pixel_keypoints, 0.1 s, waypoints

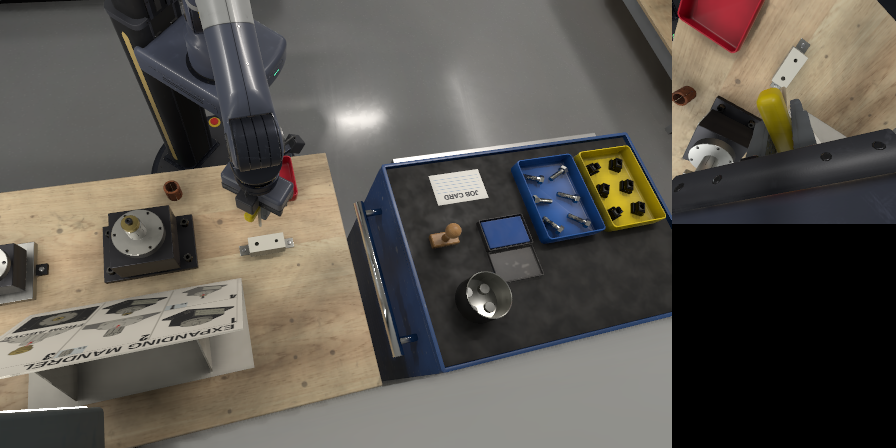R -143 -27 785, -14 38 91, 89 45 -5, 17. Base. Camera 936, 14 -37 -92

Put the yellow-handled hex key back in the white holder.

R440450567435488557445493559 B500500500
